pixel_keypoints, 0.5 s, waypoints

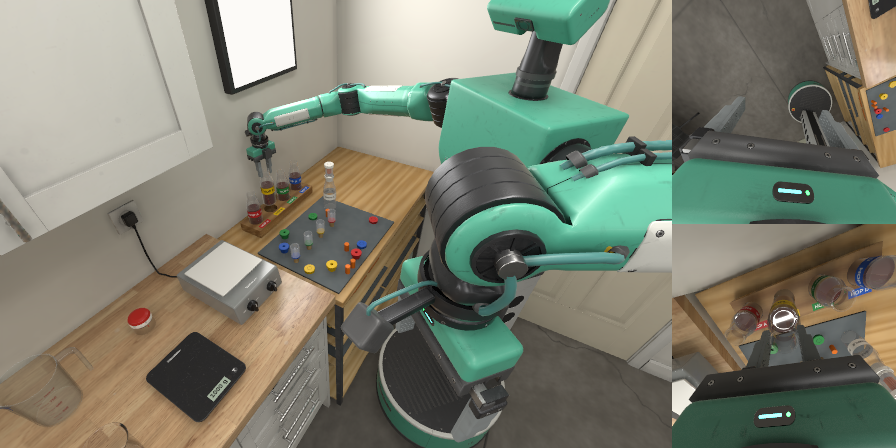R -296 -217 1371, 1 78 63, 64 -49 59, 38. L 102 155 350, 1 77 64, -30 -60 74, 110. Base. Camera 932, -1 -77 -64

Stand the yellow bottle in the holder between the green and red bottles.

R424384507426425515431422499 L621609499 B500500500
